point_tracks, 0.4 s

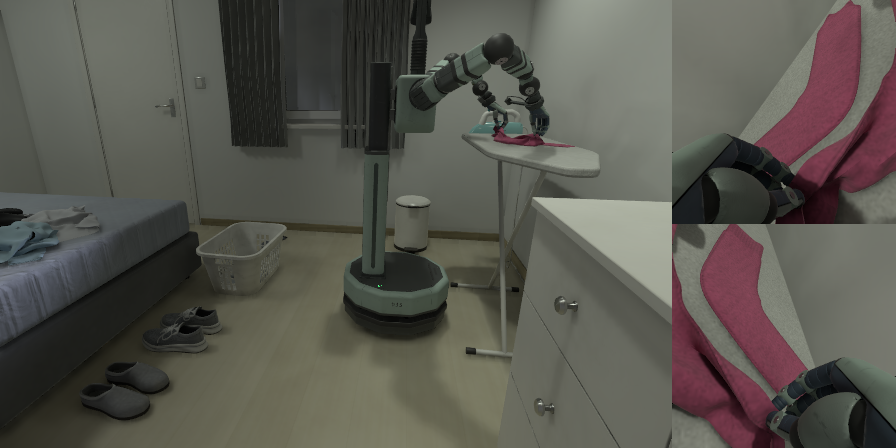R 793 -360 1493, 0 95 32, 87 -16 46, 0, tips 14 46 101, 18 57 104, 3 53 104, -11 52 102. L 762 -454 1761, 0 95 31, -96 -9 27, 0, tips 14 -44 103, 18 -57 105, 3 -53 105, -11 -51 102. Base. Camera 1066, 0 -95 -32
0: (539.0, 101.1, 1.455)
1: (532.2, 132.8, 1.488)
2: (535.4, 132.6, 1.498)
3: (0.014, 0.046, 0.101)
4: (0.018, 0.057, 0.104)
5: (0.003, 0.053, 0.104)
6: (-0.011, 0.052, 0.102)
10: (500.4, 99.7, 1.725)
11: (494.6, 126.5, 1.764)
12: (499.2, 126.6, 1.759)
13: (0.014, -0.044, 0.103)
14: (0.018, -0.057, 0.105)
15: (0.003, -0.053, 0.105)
16: (-0.011, -0.051, 0.102)
base: (0.000, 0.000, 0.000)

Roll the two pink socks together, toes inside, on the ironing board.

0: (543.2, 108.9, 1.465)
1: (536.4, 140.3, 1.499)
2: (539.6, 140.0, 1.508)
3: (0.014, 0.053, 0.097)
4: (0.018, 0.052, 0.103)
5: (0.003, 0.050, 0.104)
10: (503.9, 106.8, 1.738)
11: (498.2, 133.2, 1.777)
12: (502.7, 133.3, 1.772)
13: (0.015, -0.054, 0.097)
14: (0.017, -0.051, 0.103)
15: (0.003, -0.048, 0.103)
